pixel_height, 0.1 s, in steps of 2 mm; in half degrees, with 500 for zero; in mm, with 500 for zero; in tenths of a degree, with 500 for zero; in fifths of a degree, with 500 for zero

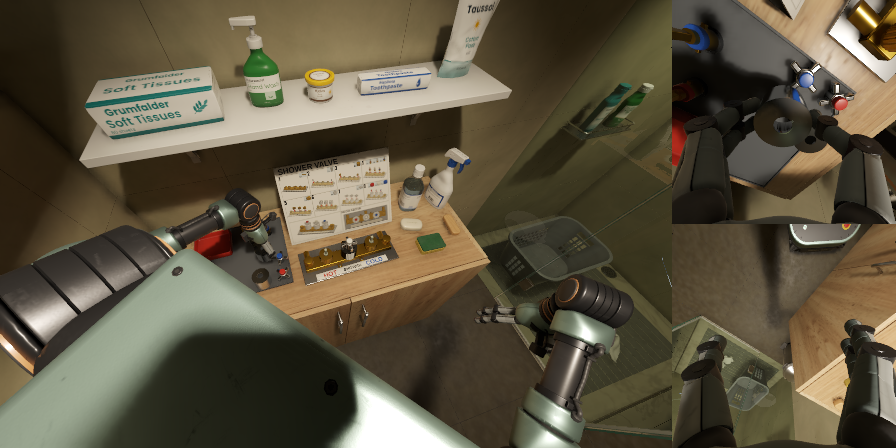R 435 648 137, 0 100 0, -85 0 53, 126, tips 0 -75 146, 12 74 147, -12 74 147. L -246 728 418, 0 100 0, 73 0 -69, 50, tips 0 34 145, 12 -33 146, -12 -33 146. Base. Head 32 54. Camera 1661, 0 81 59, 100 0 0

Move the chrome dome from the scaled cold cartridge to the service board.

R510331507500500500500 L259251456500500500485t500477494i500517496m500518496 B500500500
